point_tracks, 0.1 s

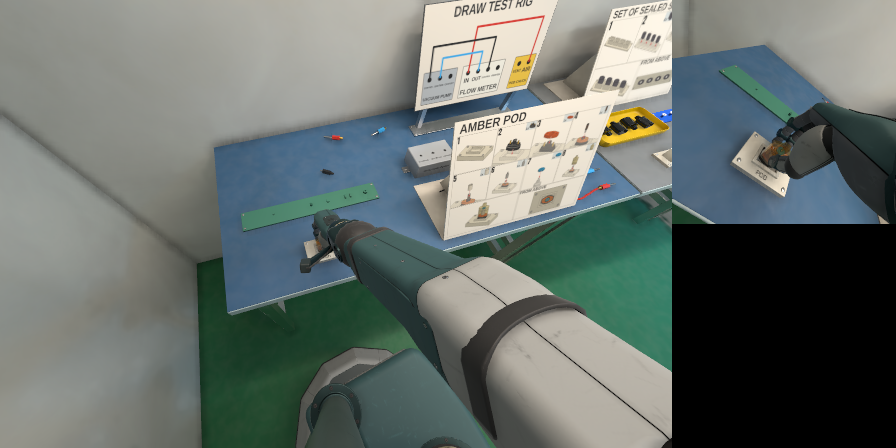R -31 43 634, -10 50 86, -27 -85 46, 13, tips 16 32 124, 25 60 125, 6 60 124. Base. Head 64 60. Camera 625, 0 -49 -87
0: (326.1, 214.7, 0.531)
1: (324.2, 246.3, 0.626)
2: (320.8, 234.6, 0.642)
3: (0.016, 0.032, 0.124)
4: (0.025, 0.060, 0.125)
5: (0.006, 0.060, 0.124)
base: (0.000, 0.000, 0.000)
head: (1.115, 1.055)

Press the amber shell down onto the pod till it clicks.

0: (325.9, 215.6, 0.533)
1: (323.5, 244.8, 0.632)
2: (321.5, 237.8, 0.641)
3: (0.021, 0.066, 0.108)
4: (0.021, 0.042, 0.118)
5: (0.005, 0.045, 0.117)
head: (1.113, 1.054)
